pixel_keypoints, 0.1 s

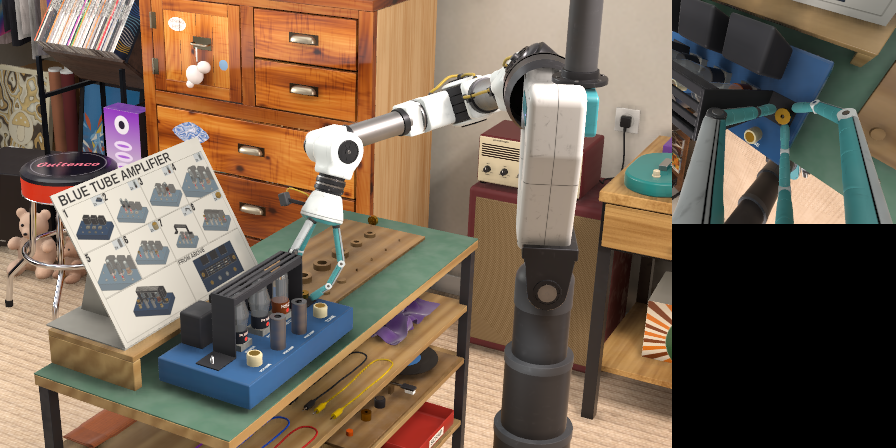R -67 135 2157, -25 97 3, 55 12 82, 30, tips 0 -21 198, 19 10 199, -18 12 199. Base. Camera 992, 1 -93 -37

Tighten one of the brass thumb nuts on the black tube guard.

R467509505463599496466599503t500499500i500500500m498501500 B500500500
